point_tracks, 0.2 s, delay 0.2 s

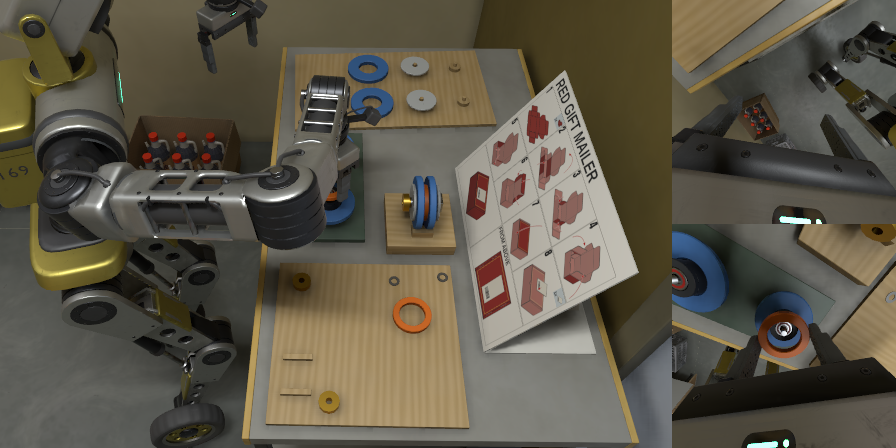R -13 -78 1064, 0 60 80, 64 62 -46, 67. L -224 -370 1231, 0 59 80, -65 61 -45, 110. Base. Camera 909, 0 -60 -80
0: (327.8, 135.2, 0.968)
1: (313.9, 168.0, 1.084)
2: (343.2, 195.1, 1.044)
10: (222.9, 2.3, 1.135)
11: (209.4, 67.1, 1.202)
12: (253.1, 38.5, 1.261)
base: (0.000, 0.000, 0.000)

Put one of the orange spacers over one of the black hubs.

0: (327.8, 142.3, 0.982)
1: (314.7, 175.6, 1.095)
2: (342.3, 199.3, 1.061)
10: (223.1, 2.3, 1.134)
11: (209.5, 67.1, 1.201)
12: (253.2, 38.5, 1.260)
